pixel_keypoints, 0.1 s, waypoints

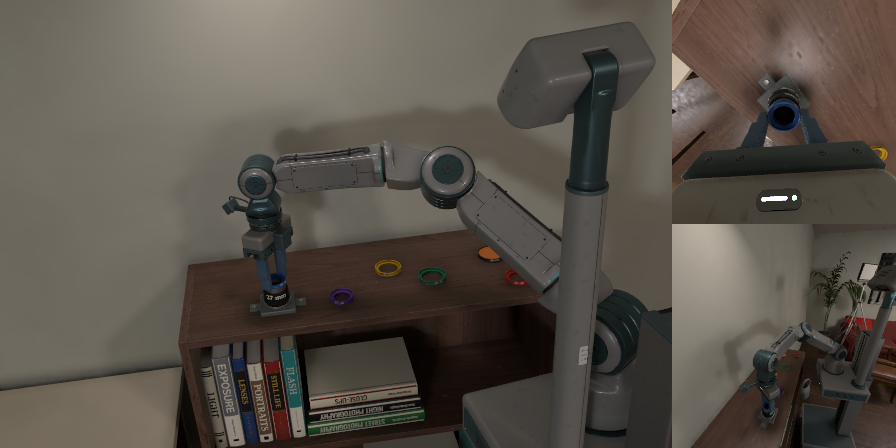R -125 108 1514, 10 88 46, 48 -45 76, 46. Base. Camera 870, -8 -88 -47

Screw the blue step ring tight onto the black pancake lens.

R429500500425585509449570493 B500500500
